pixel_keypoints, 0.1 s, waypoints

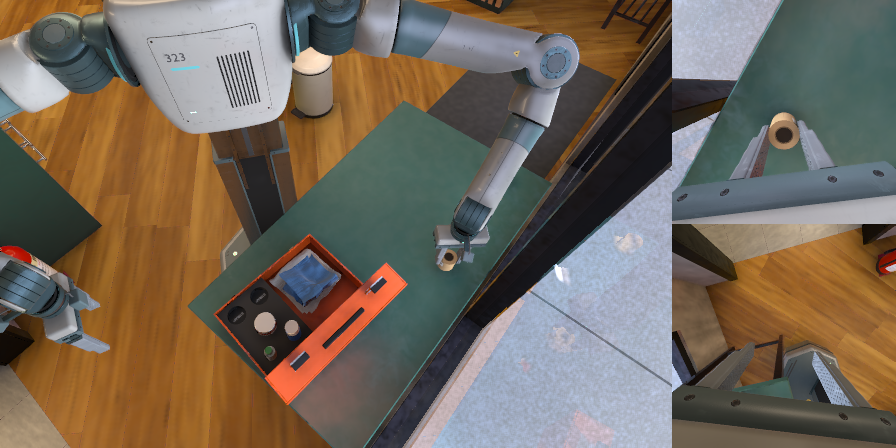R -549 235 932, 1 49 87, -46 -77 44, 100. L 322 99 1165, 2 49 87, -100 3 0, 47. Base. Camera 1103, -1 -49 -87

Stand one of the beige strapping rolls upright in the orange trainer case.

R231627500267686500257617500 L611514475592544478613543478 B500500500
